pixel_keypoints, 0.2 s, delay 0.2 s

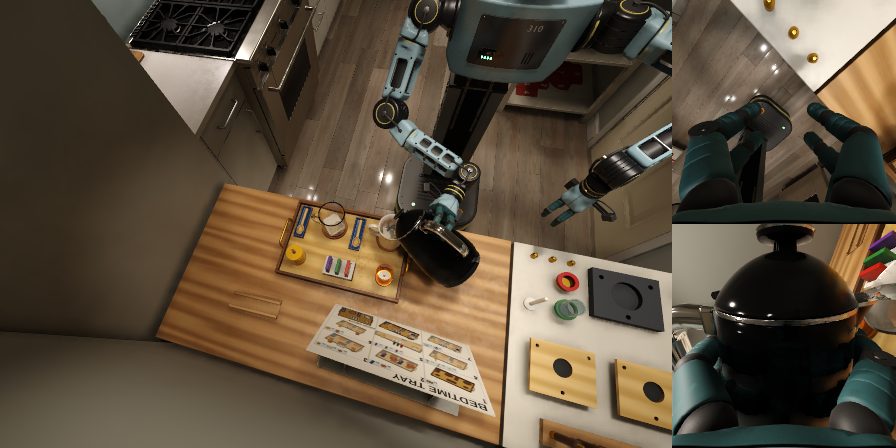R 249 32 866, -60 77 -20, -19 11 98, 112, tips 18 -65 130, 19 71 128, -19 75 125, -19 -72 127. L 661 -31 925, 1 43 90, -87 45 -20, 47, tips 19 32 130, 19 -31 131, -19 -31 131, -19 31 131. Base. Camera 1035, -9 -39 -92

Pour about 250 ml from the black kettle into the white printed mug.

R610465496598510500578517491t500526505i500450506m500448509r500548507 L748451500710491499728474501t500499500i500500500m500500500r500500500
